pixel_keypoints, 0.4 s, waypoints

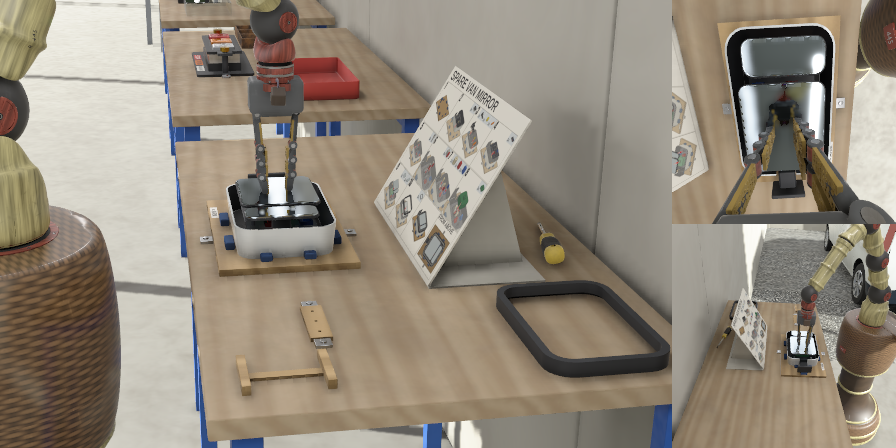R -104 -79 1901, -1 94 33, -99 5 -15, 30. Base. Camera 658, 1 -94 -33

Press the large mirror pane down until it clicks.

R438342502453441502425443502 B500499500
